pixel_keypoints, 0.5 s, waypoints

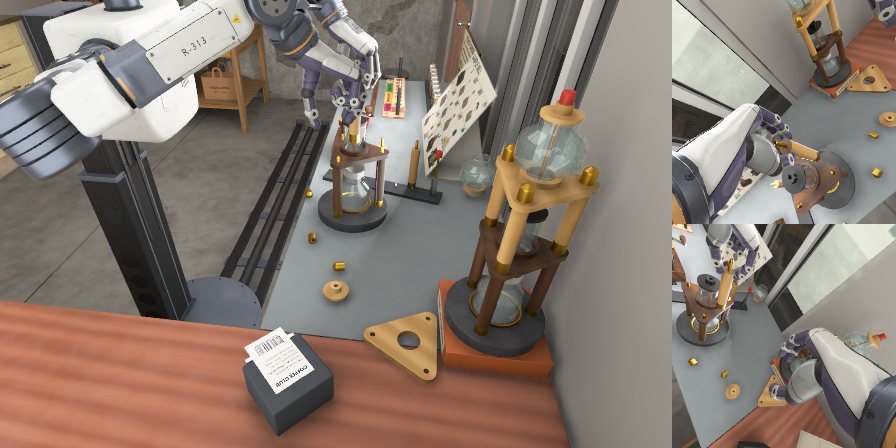R -7 -182 704, 1 79 61, 89 -28 35, 45, tips 15 17 124, 24 77 126, 7 76 126, -10 40 66, -22 39 59. L 45 -304 916, 0 79 62, -93 -23 30, 18, tips 15 -29 124, 24 -62 125, 6 -62 125, -10 -43 56, -22 -42 51. Base. Camera 710, 0 -79 -61

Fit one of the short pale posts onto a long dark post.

R494229501480345502511334500t500500500i500500500m500500500r500500500l500500499 L501234533496316528505318533t501483495i499508497m499509496r500500500l500500500 B500500500
